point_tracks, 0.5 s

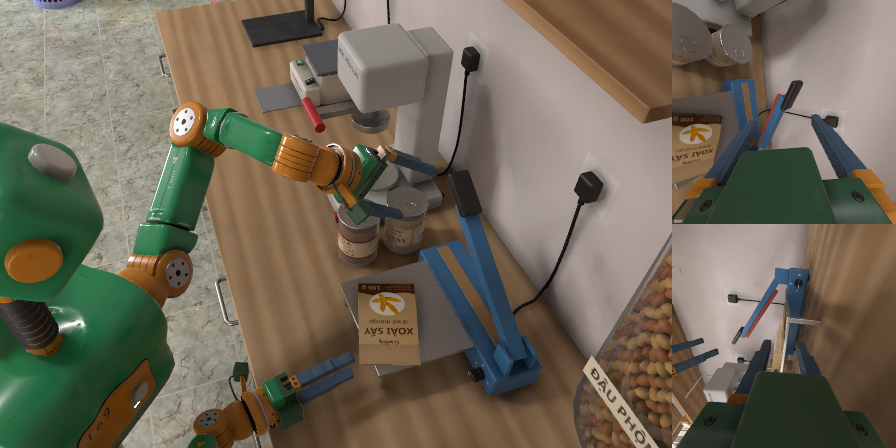R 16 235 969, 87 -34 35, -1 70 71, 38. L 119 -50 924, 75 16 64, 53 -72 -44, 80. Camera 930, 0 -69 -73
0: (278.3, 399.5, 0.927)
1: (345.3, 357.2, 0.948)
2: (344.5, 375.8, 0.989)
10: (354.8, 174.7, 0.847)
11: (430.4, 166.6, 0.902)
12: (392.6, 214.6, 0.946)

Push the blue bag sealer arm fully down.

0: (230.3, 411.3, 0.879)
1: (301.7, 359.4, 0.885)
2: (303.6, 392.5, 0.956)
10: (354.6, 174.7, 0.846)
11: (430.2, 166.8, 0.901)
12: (392.3, 214.8, 0.945)
